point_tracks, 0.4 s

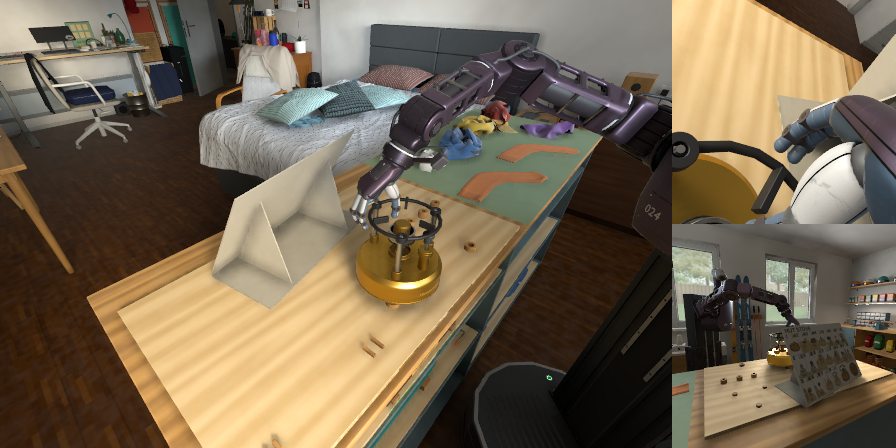R 86 -12 659, 14 78 61, -94 29 -15, 53, tips 13 6 105, 20 72 105, 5 72 105, -8 35 52, -18 33 47. Base. Camera 573, -1 -82 -58
0: (373.8, 163.5, 0.585)
1: (394.5, 211.7, 0.664)
2: (360.9, 222.1, 0.653)
3: (0.013, 0.006, 0.105)
4: (0.020, 0.072, 0.105)
5: (0.005, 0.072, 0.105)
6: (-0.008, 0.035, 0.052)
7: (-0.018, 0.033, 0.047)
base: (0.000, 0.000, 0.000)

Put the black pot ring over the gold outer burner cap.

0: (375.8, 128.0, 0.568)
1: (395.1, 183.7, 0.645)
2: (360.0, 191.5, 0.635)
3: (0.013, 0.007, 0.105)
4: (0.020, 0.071, 0.105)
6: (-0.008, 0.034, 0.055)
7: (-0.017, 0.033, 0.049)
